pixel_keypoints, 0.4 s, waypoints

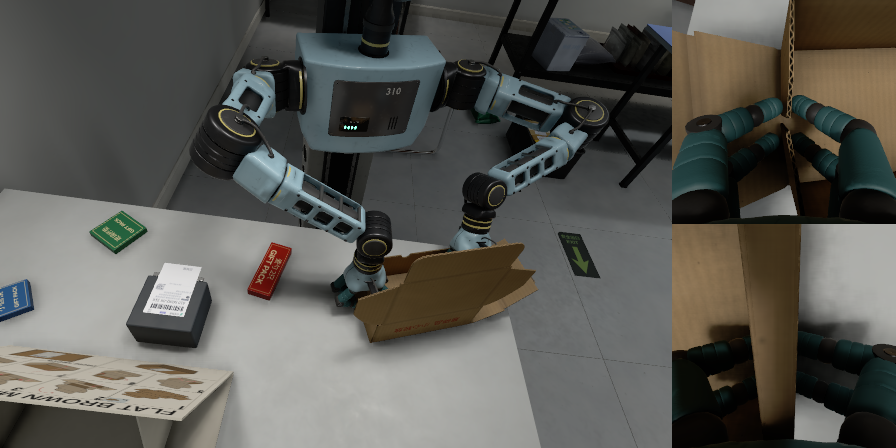R 51 174 880, -9 70 71, -97 11 -24, 6, tips 19 -12 108, 19 11 107, -19 11 108, -19 -17 107. L 288 136 895, -10 93 36, -97 -1 -26, 5, tips 19 12 130, 19 -9 125, -19 -12 128, -19 14 128. Base. Camera 770, 11 -65 -75

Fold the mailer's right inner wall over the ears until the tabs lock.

R528564502532611504510617496t500482505i500519505m500519505r500485510 L635514496621587497628586495t500511494i500490494m500491491r500506490 B500500500
